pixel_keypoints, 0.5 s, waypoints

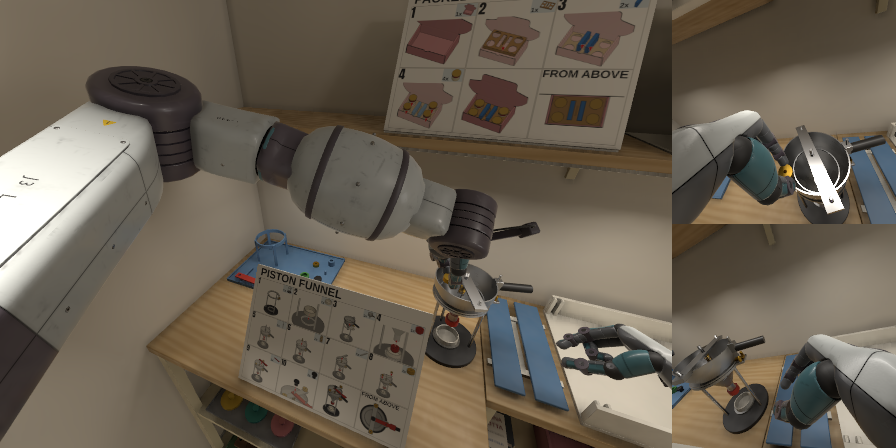R 492 271 554, -68 37 63, 46 -46 76, 10, tips 21 37 153, 23 80 154, 8 54 93. L 256 114 598, 25 81 53, 3 54 -84, 9, tips 22 -36 154, 24 -77 155, 9 -55 83. Base. Camera 696, 0 -85 -52

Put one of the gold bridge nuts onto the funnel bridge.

R813685500734702496730681504t500500500i500500500m500500500 L647533420647605429643594419t501495499i501506499m500500500 B500500500
